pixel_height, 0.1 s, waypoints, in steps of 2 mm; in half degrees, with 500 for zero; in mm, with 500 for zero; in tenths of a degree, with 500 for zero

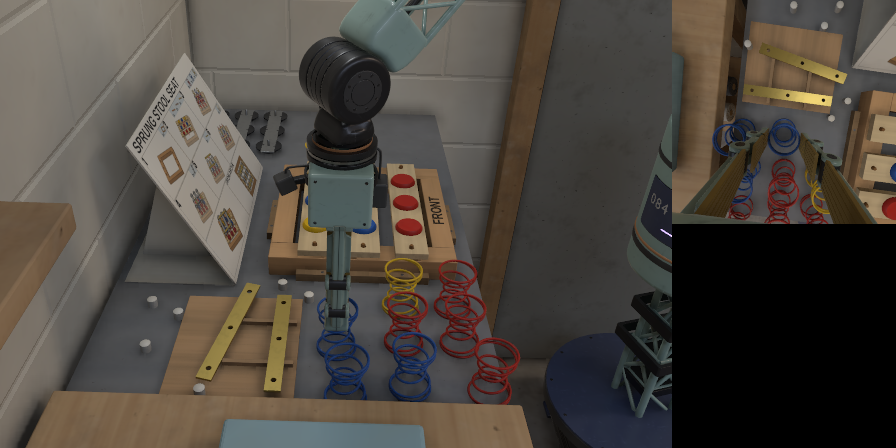R 17 630 758, 0 100 0, 2 0 100, 60. Base. Camera 1575, 1 55 84, 100 -2 0

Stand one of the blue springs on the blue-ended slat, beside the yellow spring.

R338269495500500500496 B500500500
